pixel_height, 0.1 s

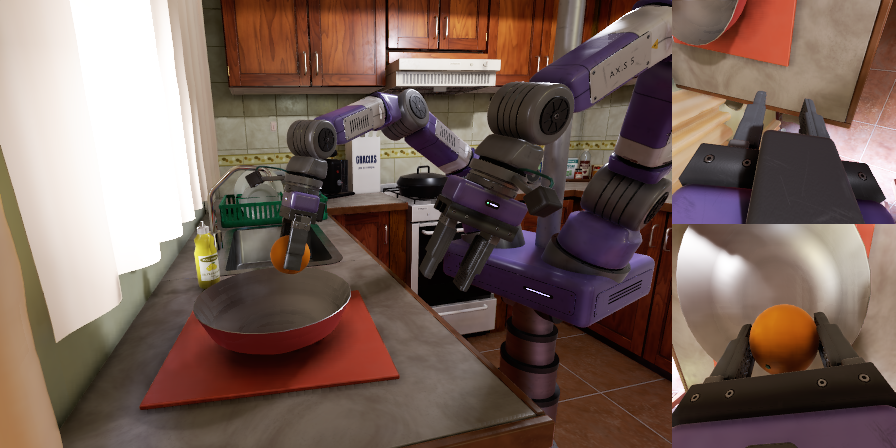R -95 209 623, -23 96 -18, -32 10 94, 68. L 142 179 451, -40 91 2, 91 40 5, 42. Camera 343, -1 23 97, 100 3 0

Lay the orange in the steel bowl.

R280277103499498501499 L446272165500500500500
